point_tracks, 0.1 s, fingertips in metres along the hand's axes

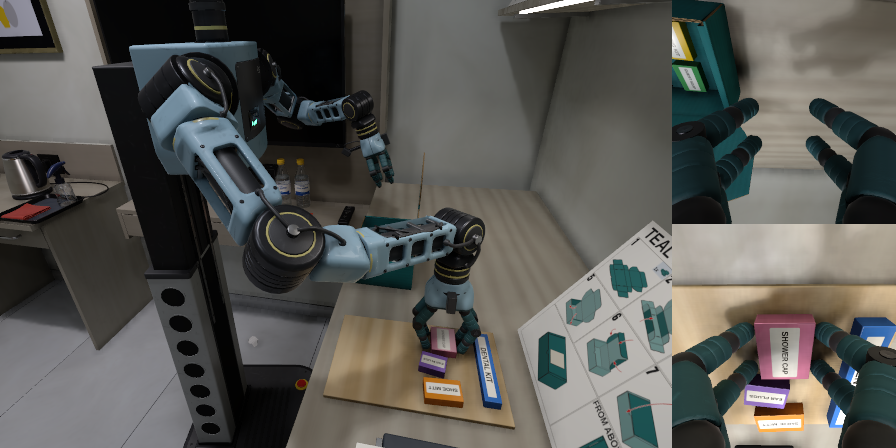R 203 217 687, 0 93 37, 98 7 -19, 47, tips 19 -31 131, 19 32 131, -19 32 131, -19 -32 131. L 145 -138 1076, 39 84 37, 16 -46 88, 40, tips 19 28 131, 19 -28 131, -19 -28 131, -19 28 131. Base. Camera 1389, -2 -89 -46
0: (449.1, 282.2, 0.643)
1: (423.8, 334.9, 0.694)
2: (460.4, 339.5, 0.681)
3 thumb: (0.019, -0.031, 0.131)
4 index: (0.019, 0.032, 0.131)
5 middle: (-0.019, 0.032, 0.131)
6 ring: (-0.019, -0.032, 0.131)
10: (369.6, 138.9, 1.031)
11: (384.4, 173.1, 1.102)
12: (383.5, 180.0, 1.050)
13 thumb: (0.019, 0.028, 0.131)
14 index: (0.019, -0.028, 0.131)
15 middle: (-0.019, -0.028, 0.131)
16 ring: (-0.019, 0.028, 0.131)
base: (0.000, 0.000, 0.000)

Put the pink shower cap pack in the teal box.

0: (449.1, 282.3, 0.643)
1: (428.8, 335.6, 0.692)
2: (455.2, 339.0, 0.683)
3 thumb: (0.019, -0.028, 0.131)
4 index: (0.019, 0.027, 0.130)
5 middle: (-0.019, 0.026, 0.131)
6 ring: (-0.019, -0.026, 0.131)
10: (369.6, 138.8, 1.031)
11: (384.3, 173.1, 1.102)
12: (383.5, 180.0, 1.049)
13 thumb: (0.019, 0.027, 0.131)
